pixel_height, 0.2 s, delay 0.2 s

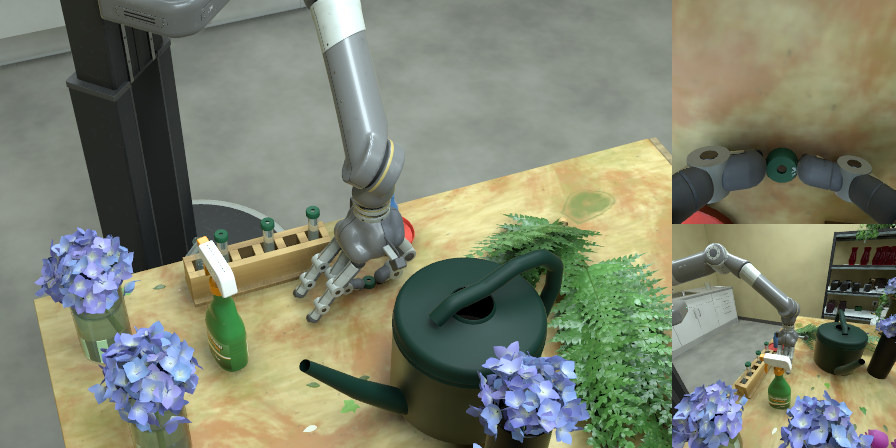R 49 1370 1207, -1 100 0, -91 -1 -42, 20, tips 0 -24 158, 30 116 164, 0 19 159, -30 114 166. Camera 1378, 0 71 70, 100 0 0

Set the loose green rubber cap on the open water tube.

R365255077499503499485t500502499i500493505m500498499r500496503
